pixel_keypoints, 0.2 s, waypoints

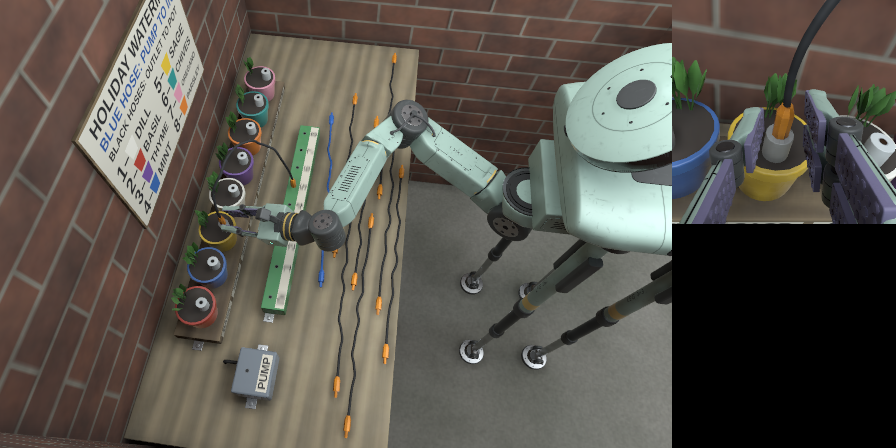R -244 -9 1093, -92 -9 39, 21 -94 26, 28. Base. Camera 1131, 0 -45 -89

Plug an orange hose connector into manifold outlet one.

R461507490413514491418486491 B500500500
